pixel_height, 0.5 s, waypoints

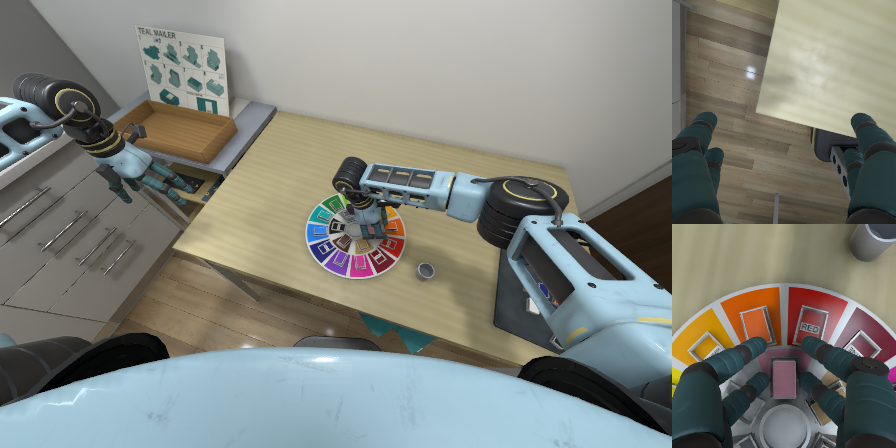R 126 572 334, 42 90 -8, -19 0 -98, 29, tips 19 -23 131, 19 23 131, -19 21 130, -19 -22 131. L -422 415 339, 0 100 0, 100 0 -5, 112, tips 19 66 131, 19 -66 131, -19 -66 131, -19 66 131. Base. Camera 610, 0 85 52, 100 0 0

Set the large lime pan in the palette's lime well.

R385225067500503501500t500500500i500500500m500501500r500499500 L157193195 B500500500
